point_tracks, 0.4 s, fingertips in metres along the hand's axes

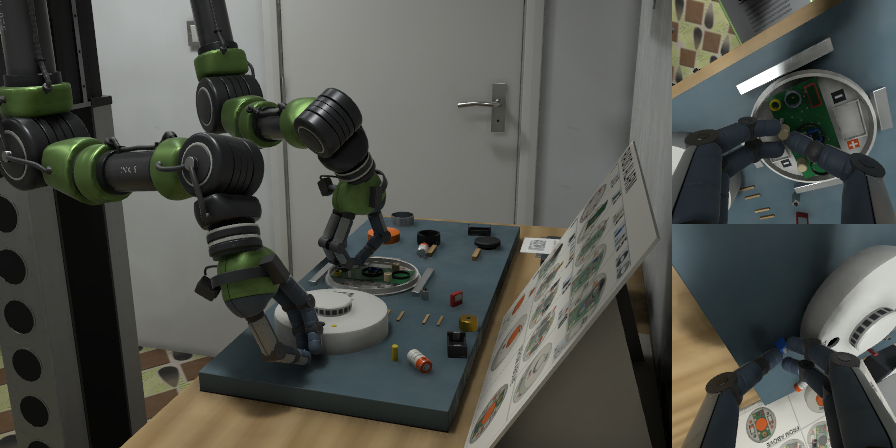R -38 148 854, 50 76 41, 29 -60 75, 1, tips 0 -10 145, 12 12 147, -12 4 145. L 29 66 1114, -6 97 24, 76 -11 64, 2, tips 0 10 129, 12 -11 131, -12 -6 129. Base. Camera 431, -3 -96 -28
0: (246.9, 273.5, 0.805)
1: (300.2, 353.8, 0.847)
2: (305.9, 341.1, 0.862)
3 thumb: (0.000, -0.010, 0.145)
4 index: (0.012, 0.012, 0.147)
5 middle: (-0.012, 0.004, 0.145)
10: (359.2, 189.6, 1.086)
11: (359.1, 264.7, 1.121)
12: (348.5, 266.7, 1.107)
13 thumb: (0.000, 0.010, 0.129)
14 index: (0.012, -0.011, 0.131)
15 middle: (-0.012, -0.006, 0.129)
base: (0.000, 0.000, 0.000)

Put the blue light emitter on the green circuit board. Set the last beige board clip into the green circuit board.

0: (247.6, 274.2, 0.807)
1: (300.7, 354.4, 0.848)
2: (306.2, 342.2, 0.863)
3 thumb: (0.000, -0.006, 0.144)
4 index: (0.012, 0.003, 0.144)
10: (356.4, 191.6, 1.085)
11: (355.4, 266.7, 1.120)
12: (345.6, 268.6, 1.107)
13 thumb: (0.000, 0.008, 0.128)
14 index: (0.012, -0.006, 0.128)
